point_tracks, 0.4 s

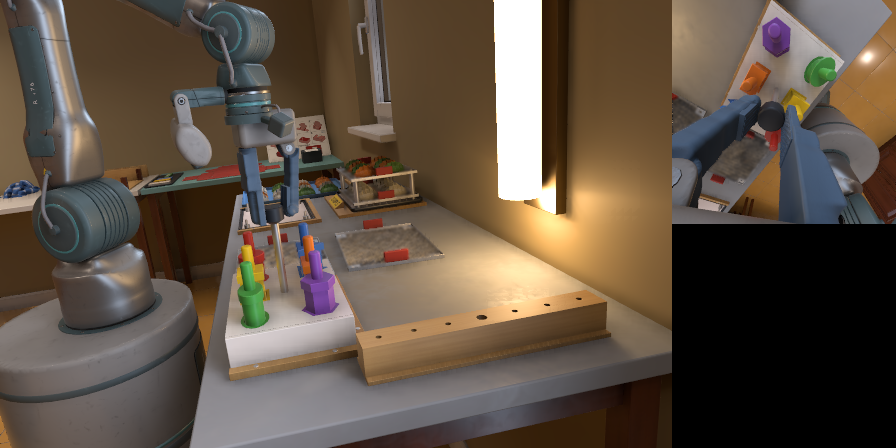R -107 -13 695, 9 96 27, -89 19 -40, 30. Base. Camera 336, -11 -96 -26
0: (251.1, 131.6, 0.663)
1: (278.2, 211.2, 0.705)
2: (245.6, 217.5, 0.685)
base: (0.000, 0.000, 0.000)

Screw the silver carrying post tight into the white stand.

0: (250.6, 131.6, 0.667)
1: (275.3, 212.0, 0.702)
2: (248.3, 215.1, 0.699)
